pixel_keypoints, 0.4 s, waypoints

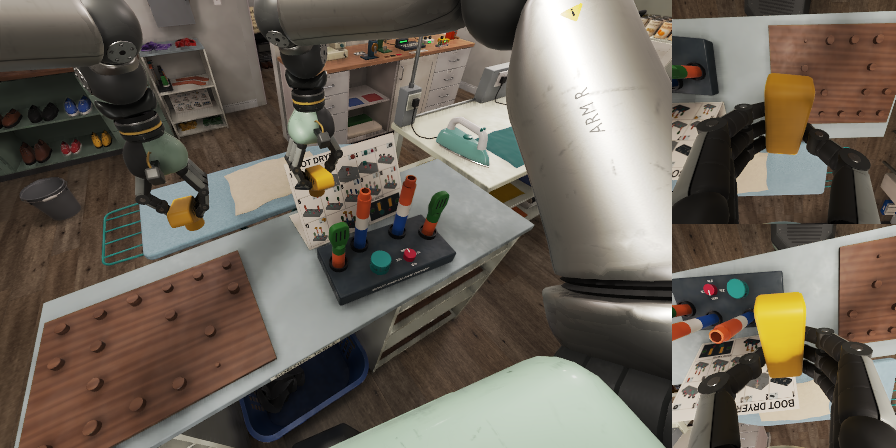R -44 -111 594, 4 74 68, -91 30 -27, 32, tips 0 -25 144, 23 25 146, 0 25 146, -23 24 146. L -297 -33 519, 3 74 68, -92 28 -27, 32, tips 0 26 144, 23 -24 146, 0 -25 146, -23 -25 146. Base. Camera 1599, 0 -68 -73

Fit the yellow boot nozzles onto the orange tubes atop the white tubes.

R475345500488421497472428503t500522492i500486496m500487497r500487496 L320388500339477504359469496t500478492i500513496m500512496r500514496 B507383502
